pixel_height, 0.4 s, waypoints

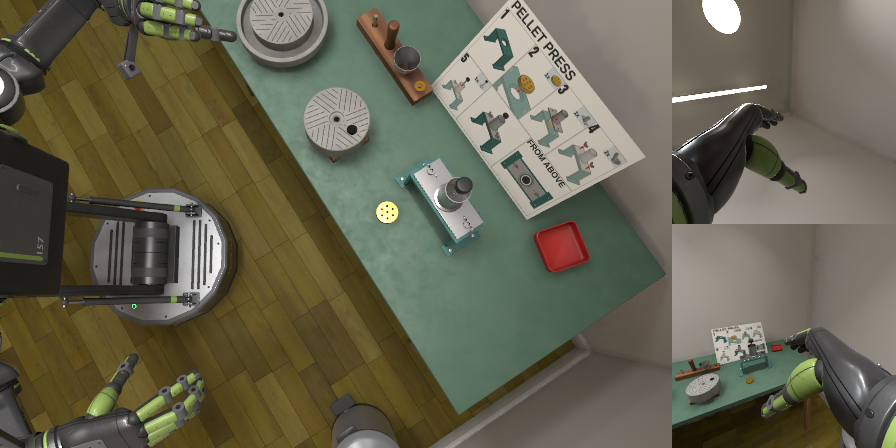R -249 660 -114, 39 65 65, 91 -38 -17, 96, tips 15 -12 123, 21 106 124, 4 106 125, -13 107 122, -28 104 102. L -166 552 337, 96 -4 -27, 16 87 46, 96, tips 15 12 123, 21 -106 124, 4 -106 125, -13 -107 122, -28 -104 102. Base. Camera 1106, 0 99 14, 100 0 0

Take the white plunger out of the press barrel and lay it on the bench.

R160370446500500500500 L248079489451508578500t500500500i500500500m500500500l500500500
